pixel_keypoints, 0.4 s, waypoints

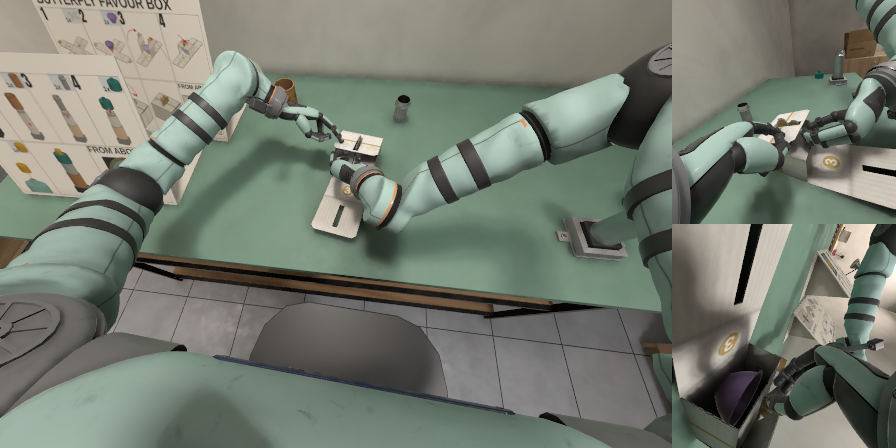R 35 -148 527, 26 -59 77, -96 -26 12, 14, tips 13 26 104, 18 52 105, 3 52 105. L -39 -175 538, 31 80 51, -87 46 -18, 0, tips 28 -65 79, 24 -92 102, 4 -34 53. Base. Camera 494, -3 -42 -91

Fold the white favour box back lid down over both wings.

R497448462517412469505408468t500501500i500500499m501500501 L462305505479390504486385504t500500500i499501500m500500501 B500500500
